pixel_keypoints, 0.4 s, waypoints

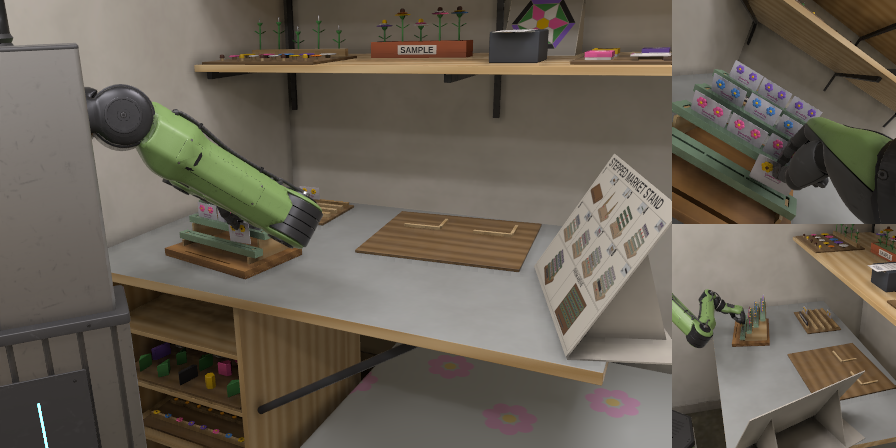R -228 2 1534, 12 83 55, 59 -50 63, 0, tips 21 45 123, 21 57 126, 6 34 78, -10 33 67. Base. Camera 559, -3 -95 -30

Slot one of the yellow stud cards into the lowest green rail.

R393437501399505501405499501t500505498i500494498m500500500r500500500 B500500500
